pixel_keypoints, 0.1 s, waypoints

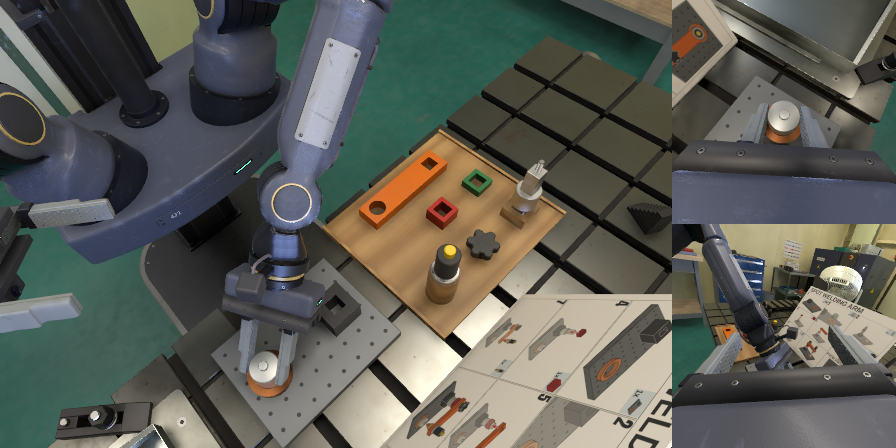R -229 26 410, 99 -14 5, 13 67 -73, 110. L -89 179 569, -16 95 27, -94 -23 24, 38. Camera 625, -10 -52 -85

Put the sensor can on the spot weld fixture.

R125569501265473501225628501 L442586521423710510437718526
